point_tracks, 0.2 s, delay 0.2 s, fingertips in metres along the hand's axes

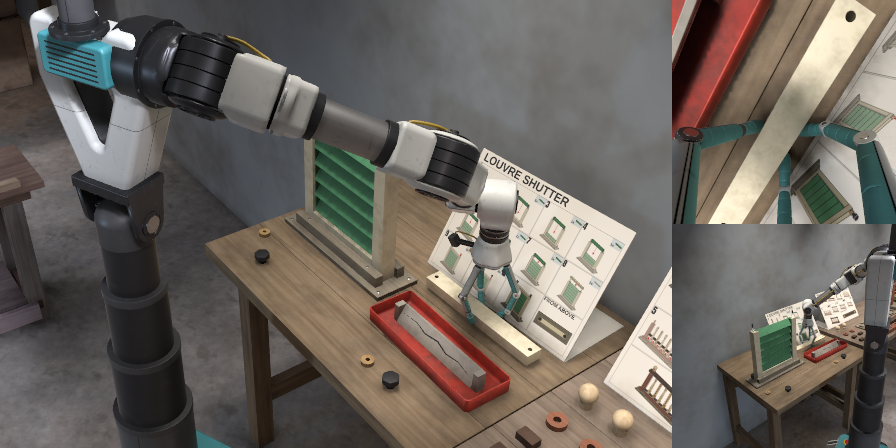R 320 193 1825, 0 83 56, 82 -32 47, 43, tips 0 -35 199, 21 13 198, -21 13 198. Base. Camera 1206, 0 -83 -56
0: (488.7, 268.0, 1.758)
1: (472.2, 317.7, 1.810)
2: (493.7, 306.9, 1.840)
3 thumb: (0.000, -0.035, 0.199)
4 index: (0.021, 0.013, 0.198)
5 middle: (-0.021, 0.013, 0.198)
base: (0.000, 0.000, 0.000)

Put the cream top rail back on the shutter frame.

0: (484.9, 227.8, 1.718)
1: (470.8, 278.5, 1.775)
2: (487.4, 270.6, 1.797)
3 thumb: (0.000, -0.018, 0.196)
4 index: (0.020, 0.001, 0.196)
5 middle: (-0.019, 0.001, 0.196)
